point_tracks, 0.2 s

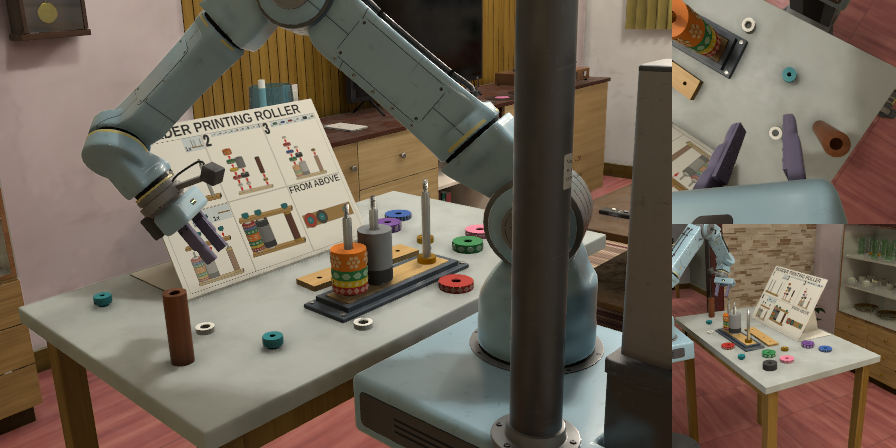R -181 42 1079, 61 77 17, -11 30 -95, 45. Base. Camera 489, -5 -95 -30
0: (151.9, 186.3, 1.058)
1: (213.4, 244.9, 1.110)
2: (200.8, 260.4, 1.048)
base: (0.000, 0.000, 0.000)

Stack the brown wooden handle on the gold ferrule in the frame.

0: (119.6, 188.7, 1.025)
1: (184.4, 249.2, 1.076)
2: (169.6, 265.4, 1.014)
